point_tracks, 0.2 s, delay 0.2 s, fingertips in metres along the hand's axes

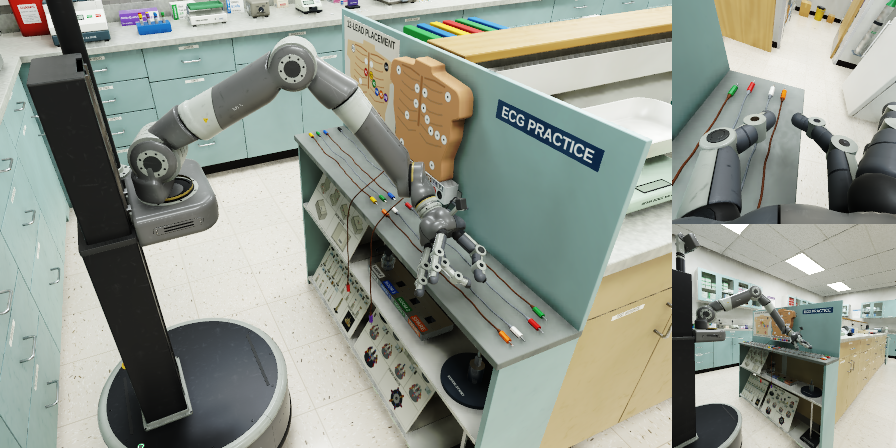R 302 117 1115, 42 81 -40, -85 19 -50, 21, tips 0 -23 176, 30 124 157, 0 21 178, -30 125 156. Base. Camera 1580, -2 -83 -56
0: (442.5, 231.2, 1.163)
1: (476.0, 272.8, 1.125)
2: (463.1, 277.2, 1.105)
3 thumb: (0.000, -0.023, 0.176)
4 index: (0.030, 0.124, 0.157)
5 middle: (0.000, 0.021, 0.178)
6 ring: (-0.030, 0.125, 0.156)
base: (0.000, 0.000, 0.000)

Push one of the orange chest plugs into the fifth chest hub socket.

0: (458.1, 241.5, 1.145)
1: (489.1, 286.5, 1.106)
2: (474.4, 291.0, 1.091)
3 thumb: (0.000, -0.024, 0.176)
